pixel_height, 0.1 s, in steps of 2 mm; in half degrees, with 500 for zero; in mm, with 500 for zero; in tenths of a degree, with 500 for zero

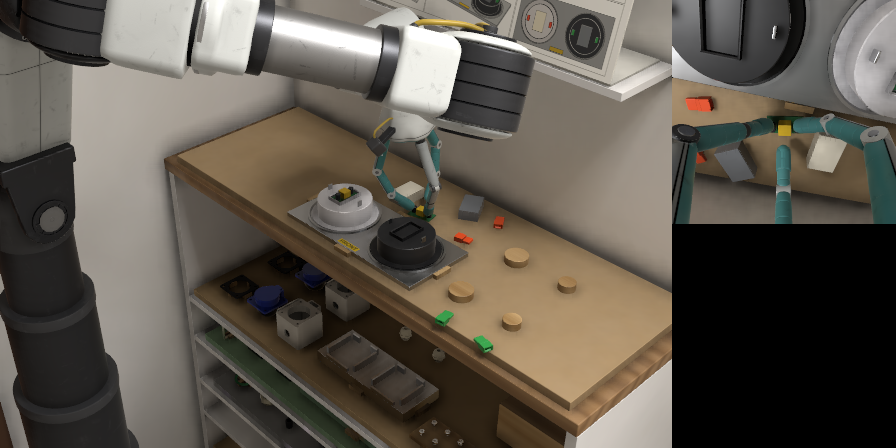R 120 788 1262, 17 98 14, -41 -6 91, 24, tips 0 -19 199, 15 9 200, -16 9 199. Base. Camera 1688, -1 55 84, 100 2 0

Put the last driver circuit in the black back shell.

R420206446500500500501t500500501i500500500m500500500 B500500500
